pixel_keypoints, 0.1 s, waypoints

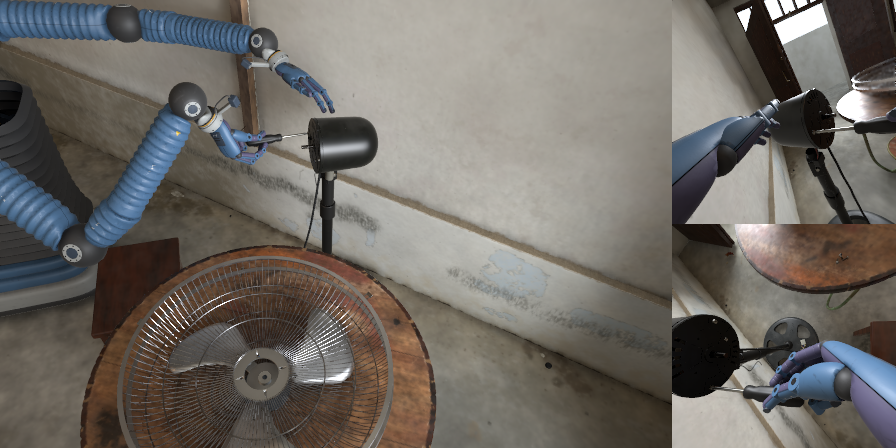R -203 -229 1270, 59 -20 78, 3 97 23, 17, tips 16 27 144, 24 56 142, 8 62 142, -9 36 58. L -108 -321 1375, 13 95 28, -85 -3 52, 5, tips 62 -120 84, 26 -137 132, -5 -143 138, -21 -132 135. Camera 1616, 5 -68 -73

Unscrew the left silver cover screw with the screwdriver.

R389362501424365504425378496t503525498i498490496m499484493r500500500 L456272501458336503467335499t500499500i500499500m500500500r500499500
